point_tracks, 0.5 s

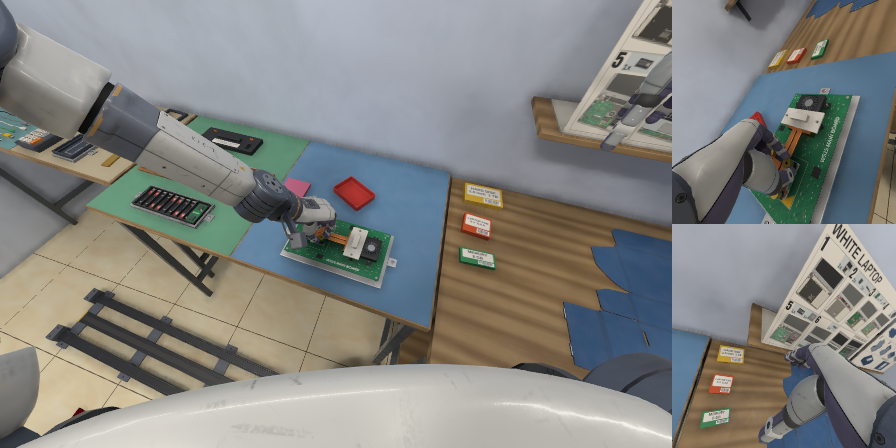R 416 -143 356, 0 59 81, 73 -55 40, 96, tips 15 -12 123, 21 106 124, 4 106 125, -13 107 122, -28 104 102. L -37 31 606, 0 59 81, -84 44 -32, 3, tips 15 -34 124, 17 -59 125, 7 -45 63, -10 -43 56, -22 -42 51. Base. Head -5 54. Camera 569, 0 -59 -81
0: (729.1, 20.4, 0.259)
1: (610.5, 141.0, 0.332)
2: (631.0, 109.7, 0.379)
3: (0.015, -0.012, 0.123)
4: (0.021, 0.106, 0.124)
5: (0.004, 0.106, 0.125)
6: (-0.013, 0.107, 0.122)
7: (-0.028, 0.104, 0.102)
10: (317.3, 204.0, 0.509)
11: (316.3, 237.6, 0.603)
12: (324.1, 233.4, 0.610)
13: (0.015, -0.034, 0.124)
14: (0.017, -0.059, 0.125)
15: (0.007, -0.045, 0.063)
16: (-0.010, -0.043, 0.056)
17: (-0.022, -0.042, 0.051)
base: (0.000, 0.000, 0.000)
head: (-0.089, 0.941)

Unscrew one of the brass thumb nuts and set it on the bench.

0: (729.8, 20.4, 0.258)
1: (610.9, 141.0, 0.332)
2: (631.4, 109.7, 0.379)
10: (318.0, 204.1, 0.509)
11: (319.2, 238.8, 0.601)
12: (322.2, 232.4, 0.612)
13: (0.018, -0.044, 0.121)
14: (0.018, -0.049, 0.122)
15: (0.007, -0.045, 0.064)
16: (-0.011, -0.042, 0.056)
17: (-0.021, -0.042, 0.052)
